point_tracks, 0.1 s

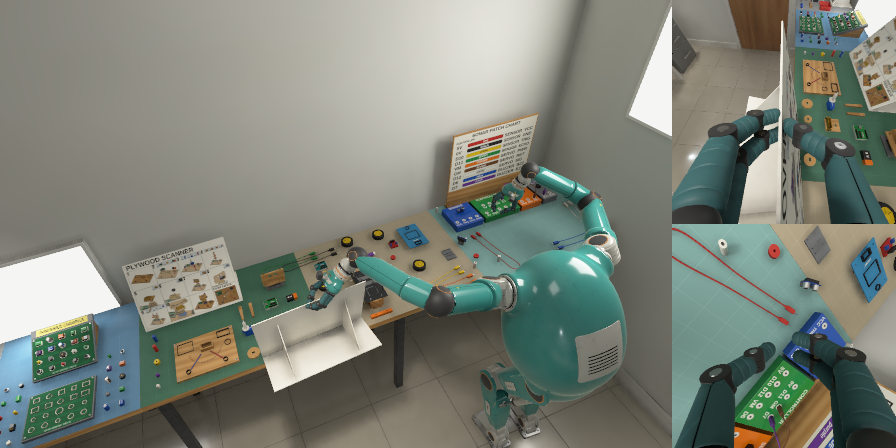R 742 -66 1969, -30 68 67, -88 -47 8, 18, tips 0 -18 145, 12 17 146, -12 17 147. L -88 274 1482, -68 70 23, -37 -60 71, 0, tips 0 6 144, 12 -10 145, -12 -5 146. Base. Camera 2305, -8 -75 -66
0: (513.1, 189.5, 1.889)
1: (501.6, 210.6, 1.968)
2: (494.1, 206.7, 1.971)
3: (0.000, -0.018, 0.145)
4: (0.012, 0.017, 0.146)
5: (-0.012, 0.017, 0.147)
10: (332.9, 279.5, 1.454)
11: (308.3, 300.7, 1.489)
12: (310.2, 305.0, 1.475)
13: (0.000, 0.006, 0.144)
14: (0.012, -0.010, 0.145)
15: (-0.012, -0.005, 0.146)
base: (0.000, 0.000, 0.000)

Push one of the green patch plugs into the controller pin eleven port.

0: (512.3, 193.2, 1.872)
1: (500.2, 214.7, 1.948)
2: (493.5, 209.2, 1.961)
4: (0.012, 0.017, 0.147)
5: (-0.012, 0.018, 0.147)
10: (333.3, 280.8, 1.459)
11: (308.8, 301.8, 1.495)
12: (310.7, 306.1, 1.480)
13: (0.000, -0.020, 0.128)
14: (0.012, 0.008, 0.136)
15: (-0.012, 0.025, 0.125)
